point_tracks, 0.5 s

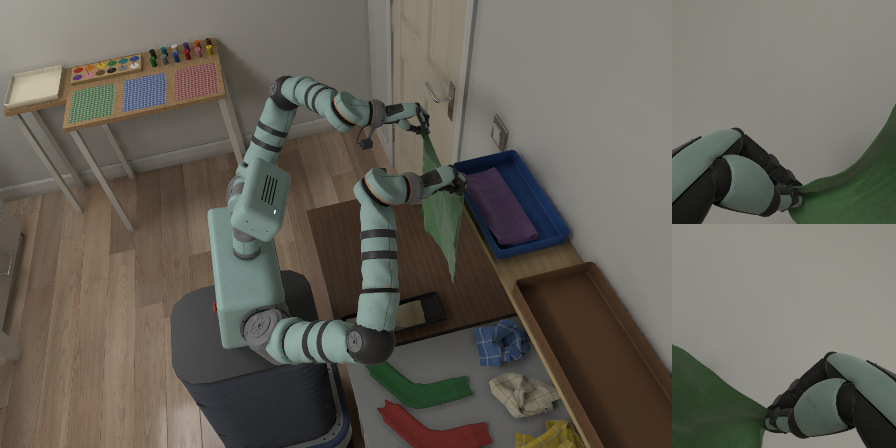R 257 -73 1173, 62 31 72, 73 -56 -39, 0, tips 13 35 105, 17 42 105, 4 40 106. L 209 -221 1307, 67 44 60, -73 56 40, 0, tips 12 -35 105, 17 -42 105, 3 -38 105. Base. Camera 2262, -9 -64 -76
0: (427.6, 166.5, 1.087)
1: (452.4, 191.1, 1.177)
2: (460.1, 185.6, 1.169)
3: (0.013, 0.035, 0.105)
4: (0.017, 0.042, 0.105)
5: (0.004, 0.040, 0.106)
10: (392.9, 100.4, 1.234)
11: (420.3, 132.1, 1.311)
12: (427.0, 126.8, 1.303)
13: (0.012, -0.035, 0.105)
14: (0.017, -0.042, 0.105)
15: (0.003, -0.038, 0.105)
base: (0.000, 0.000, 0.000)

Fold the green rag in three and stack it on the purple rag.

0: (428.1, 140.2, 1.036)
1: (460.7, 162.9, 1.120)
2: (468.1, 156.4, 1.110)
3: (0.016, 0.059, 0.095)
4: (0.016, 0.028, 0.099)
5: (0.004, 0.032, 0.101)
10: (392.2, 75.5, 1.186)
11: (426.5, 105.2, 1.256)
12: (432.8, 98.9, 1.246)
13: (0.016, -0.058, 0.095)
14: (0.016, -0.027, 0.098)
15: (0.004, -0.031, 0.101)
